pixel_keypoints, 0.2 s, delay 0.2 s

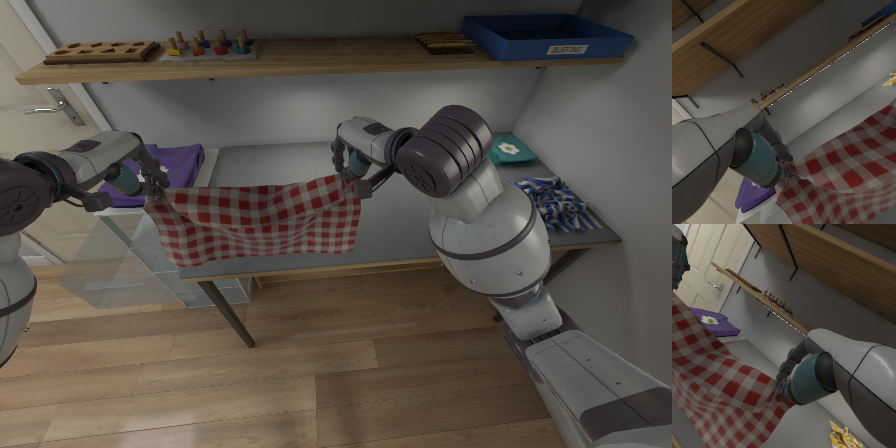R 24 -109 547, -18 33 93, -39 -89 24, 0, tips 22 59 151, 31 74 154, 6 50 149. L -353 -79 521, 1 31 95, 0 95 -31, 0, tips 19 -47 153, 30 -64 155, 6 -62 152. Base. Head -6 49. Camera 1494, 0 -66 -75

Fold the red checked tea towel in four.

R528365504513426503510414503t505530484i498479492m500498499 L272385503321445502323431502t507463483i498529486m501506497 B500501501
